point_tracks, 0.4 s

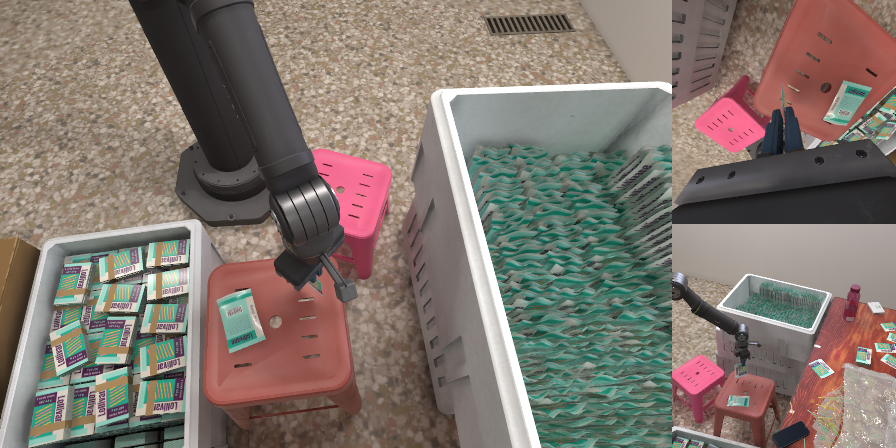R -39 86 647, -1 46 89, -63 68 -36, 5. Camera 1193, 0 -47 -88
0: (308.6, 243.7, 0.540)
1: (317.3, 266.6, 0.651)
2: (307.8, 277.2, 0.642)

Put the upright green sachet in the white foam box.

0: (327.4, 211.6, 0.464)
1: (331.6, 241.2, 0.577)
2: (322.1, 253.8, 0.567)
